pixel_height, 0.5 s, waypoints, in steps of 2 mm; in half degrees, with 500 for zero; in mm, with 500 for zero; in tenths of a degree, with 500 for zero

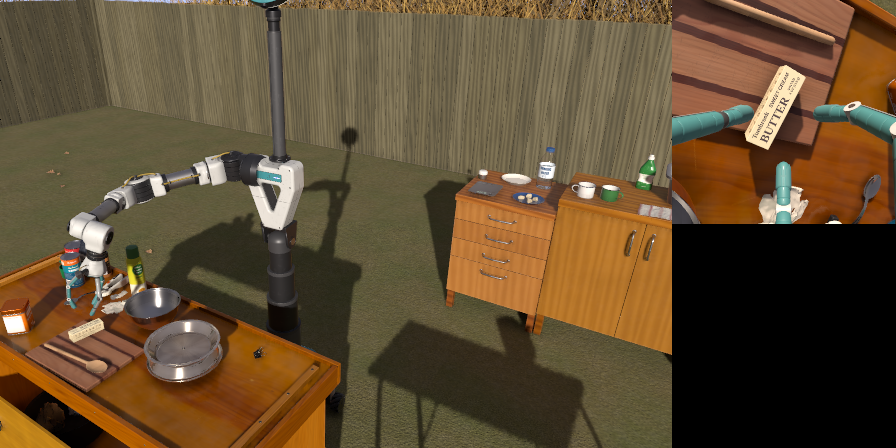R -873 1054 1537, -30 95 -7, -71 -18 68, 64, tips 0 -39 199, 33 19 199, -33 19 199. Base. Camera 2081, 0 42 91, 100 -1 0

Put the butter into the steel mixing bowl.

R085327468498502500501t500500500i501500500m500500500 B500500500
